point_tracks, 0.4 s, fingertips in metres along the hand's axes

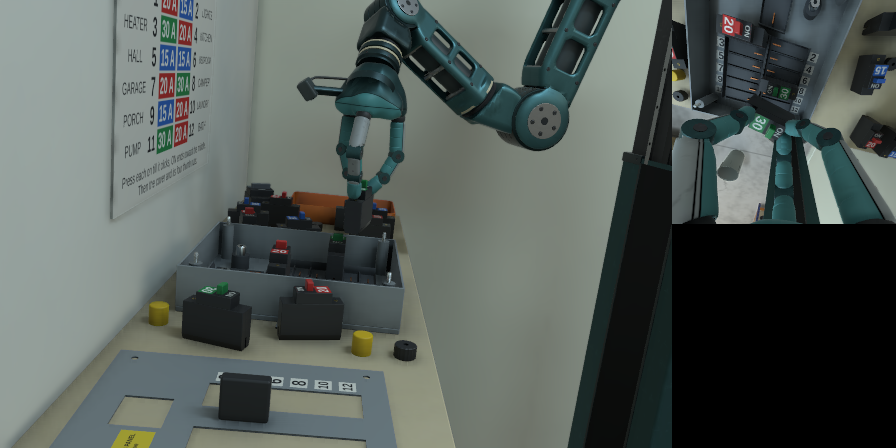R 38 -57 924, -10 97 21, 28 -18 94, 27, tips 0 -46 153, 8 5 153, -9 5 153. Base. Camera 300, 10 -97 -23
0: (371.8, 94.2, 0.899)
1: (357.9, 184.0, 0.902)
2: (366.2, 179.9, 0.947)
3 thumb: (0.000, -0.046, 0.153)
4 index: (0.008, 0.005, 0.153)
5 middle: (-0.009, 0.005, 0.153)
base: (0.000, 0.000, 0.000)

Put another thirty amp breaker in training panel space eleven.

0: (387.3, 98.2, 0.832)
1: (377.0, 194.8, 0.840)
2: (376.9, 190.9, 0.872)
3 thumb: (0.000, -0.013, 0.143)
4 index: (0.003, 0.002, 0.151)
5 middle: (-0.004, 0.002, 0.150)
